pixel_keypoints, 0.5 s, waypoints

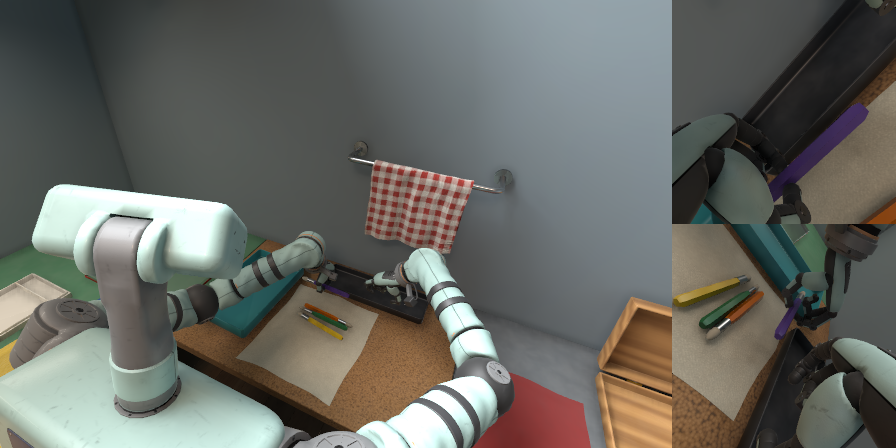R 126 203 941, 3 76 65, -84 -34 43, 30, tips 13 10 91, 13 69 91, 5 36 62. L -34 189 1007, -10 89 44, -43 36 -83, 4, tips 15 -26 90, 16 -47 91, 5 -38 53. Base. Camera 1559, 4 -84 -55

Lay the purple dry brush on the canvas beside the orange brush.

R548565500552614502538604498t500500500i500500500m500500500 L497572492492626493494622486t500495498i501504498m500500500 B500500500
